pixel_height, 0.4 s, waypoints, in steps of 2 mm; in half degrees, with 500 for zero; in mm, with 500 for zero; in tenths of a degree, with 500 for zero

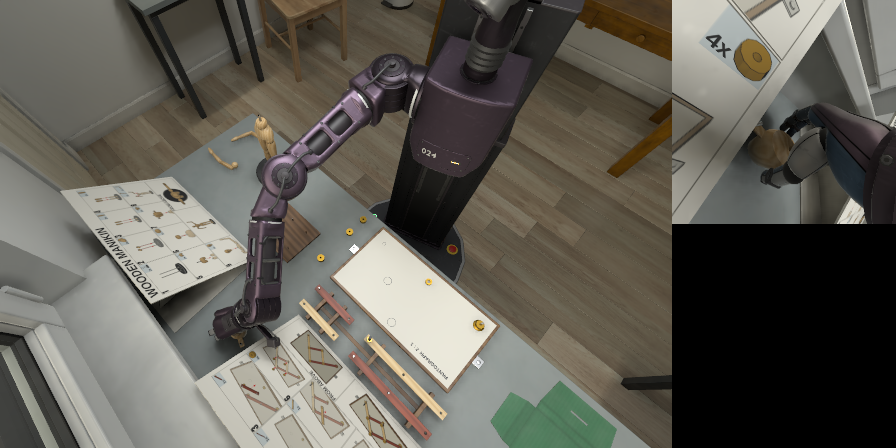R -265 841 150, -11 97 23, -92 -1 -39, 58, tips 13 4 105, 20 74 105, 5 75 106, -9 34 55, -18 32 50. Base. Camera 1606, -2 89 46, 100 2 0

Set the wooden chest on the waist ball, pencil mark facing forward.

R234325383500499500487t500507500i500491500m500491500r500500499l501500499 B500500500
